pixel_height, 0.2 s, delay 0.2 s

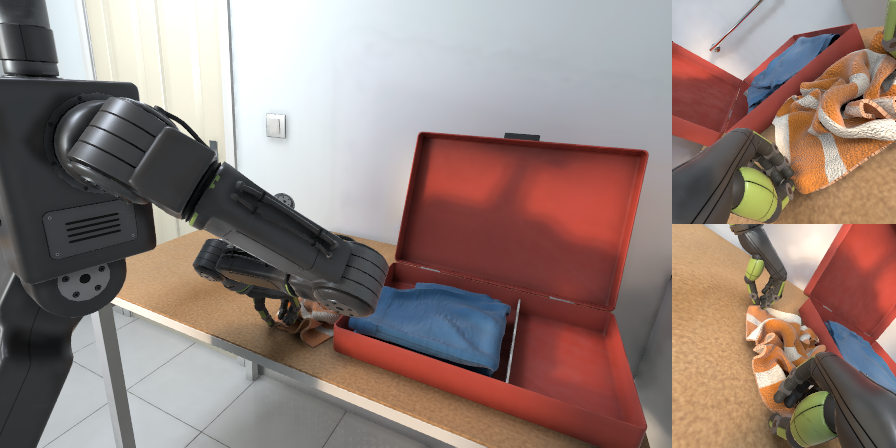R -112 482 749, 11 99 10, 81 -15 57, 13, tips 15 33 125, 21 59 125, 4 62 124, -13 60 121, -27 62 109. L -23 487 966, 19 98 -10, -86 21 46, 0, tips 17 -45 120, 21 -59 124, 4 -59 124, -13 -59 121, -28 -60 109. Base. Camera 501, 1 33 95, 100 -4 0

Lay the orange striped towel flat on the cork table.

R277318017501500499487t501513496i500493499m501496500r500493500l500493500 L321278010497500495500t501485493i499513495m500505498r500502500l500502500 B500500500
